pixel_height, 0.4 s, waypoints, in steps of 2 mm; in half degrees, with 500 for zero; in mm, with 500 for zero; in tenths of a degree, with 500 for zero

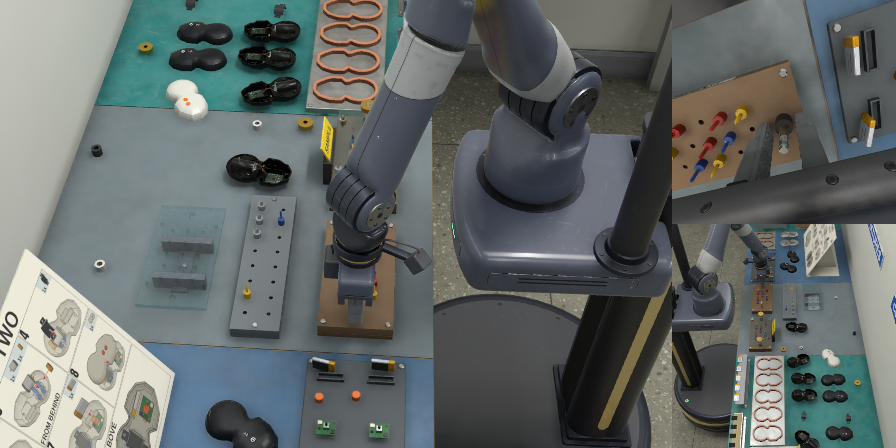R 32 1054 800, -1 100 0, -7 0 -100, 26. Base. Camera 1902, 0 74 67, 100 0 0

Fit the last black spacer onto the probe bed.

R332288442500500504500 B500500500
